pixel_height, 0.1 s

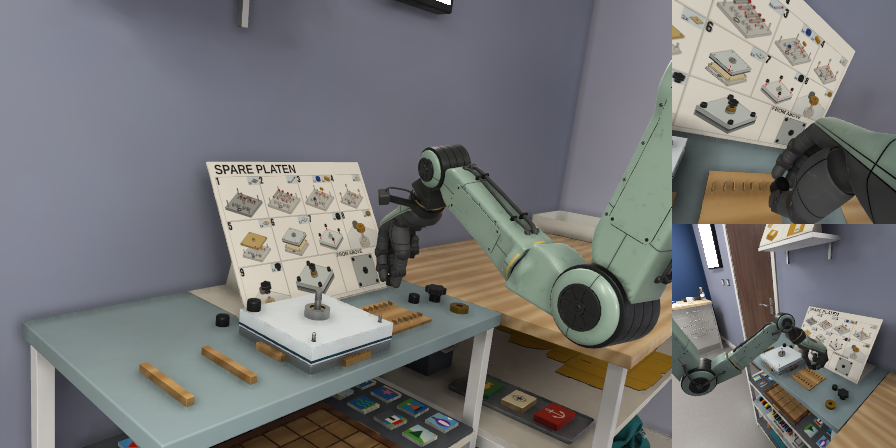R 138 299 1066, 0 100 2, -25 -2 97, 13, tips 20 39 148, 31 72 150, 8 71 149, -14 52 67. Base. Camera 377, 2 19 98, 100 -9 0

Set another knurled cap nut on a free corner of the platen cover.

R390277084498461501487t501517495i498491497m499493497r500500500 B500500500
